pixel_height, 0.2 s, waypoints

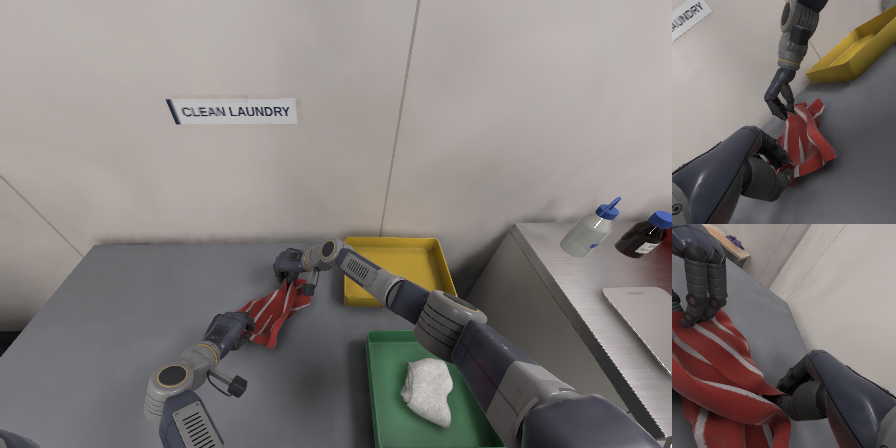R -155 686 468, -24 97 9, -91 -26 32, 0, tips 14 40 125, 21 51 126, 4 51 126, -13 47 122, -27 49 109. L -226 680 302, 9 94 33, -23 34 -91, 0, tips 16 -43 122, 21 -58 125, 4 -57 124, -13 -54 122, -28 -56 110. Base. Head 0 44. Camera 707, 0 70 72, 100 0 0

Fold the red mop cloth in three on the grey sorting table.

R284278024t503519493i499489495m501495498r500500500l499500500 L246332030t501492497i500507497m500502499r500500500l500500500
